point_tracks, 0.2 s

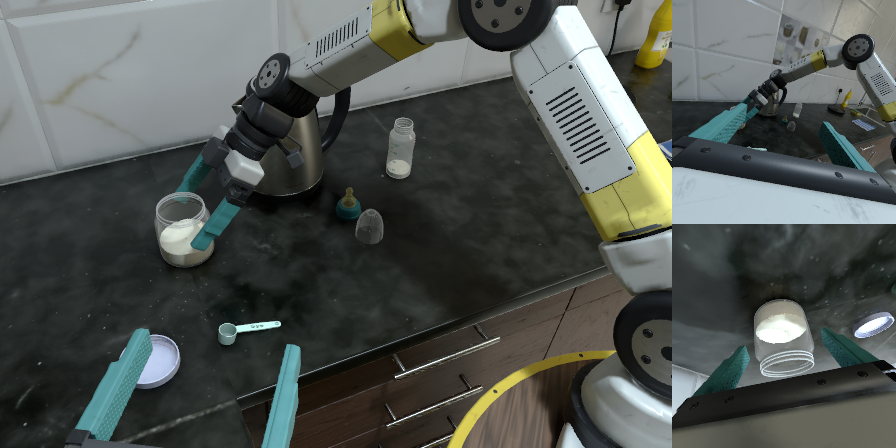R -229 -10 955, -61 73 31, 40 63 -67, 110. L -95 105 473, 11 -58 81, 99 9 -8, 110. Camera 712, 3 -74 -67
0: (233.2, 158.9, 0.917)
1: (181.1, 192.2, 0.998)
2: (201.2, 243.0, 0.911)
10: (160.0, 502.2, 0.376)
11: (295.2, 365.8, 0.468)
12: (133.3, 348.1, 0.478)

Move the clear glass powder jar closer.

0: (226.1, 168.8, 0.924)
1: (174.9, 200.8, 1.005)
2: (194.1, 252.3, 0.918)
10: (160.0, 502.3, 0.376)
11: (295.2, 365.9, 0.468)
12: (133.3, 348.0, 0.478)
